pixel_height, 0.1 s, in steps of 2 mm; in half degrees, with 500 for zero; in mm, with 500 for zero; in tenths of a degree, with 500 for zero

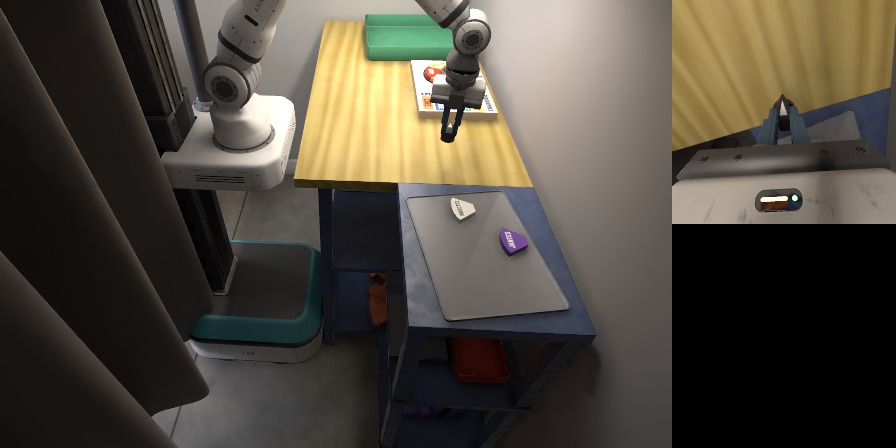R 269 544 842, 0 100 0, 96 0 -29, 15. Base. Camera 1517, 0 72 70, 100 0 0

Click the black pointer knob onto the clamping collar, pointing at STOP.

R449114487500469500485
